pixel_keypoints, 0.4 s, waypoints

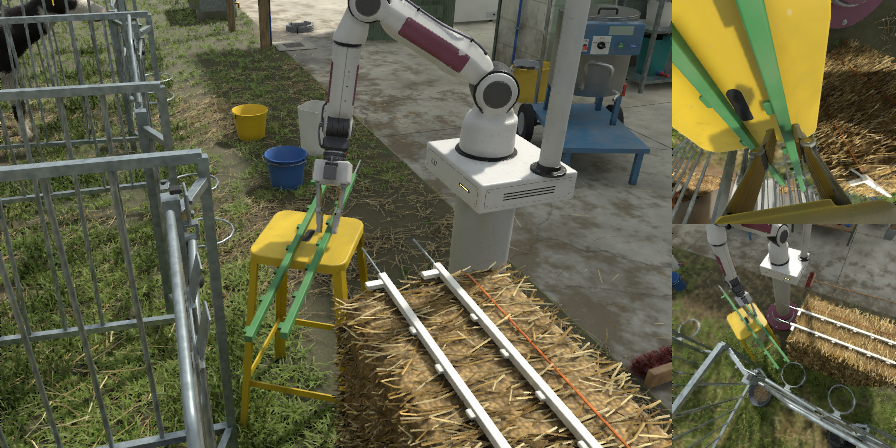R -24 7 1707, -10 99 -3, 98 10 -17, 28. Camera 1533, 0 -88 -48

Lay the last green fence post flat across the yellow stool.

R495444505487509504494510507
